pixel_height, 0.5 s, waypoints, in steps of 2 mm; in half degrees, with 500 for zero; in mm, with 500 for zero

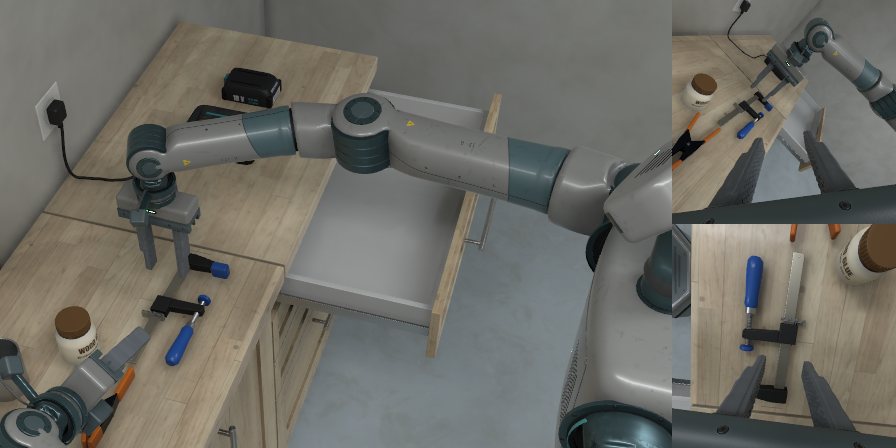R -275 1272 1183, 0 100 0, -95 0 31, 50. L -275 1102 858, 28 41 87, 62 -77 17, 55. Camera 2224, 1 70 71, 100 -2 0

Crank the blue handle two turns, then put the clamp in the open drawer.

R170289442500499500500 L126350561
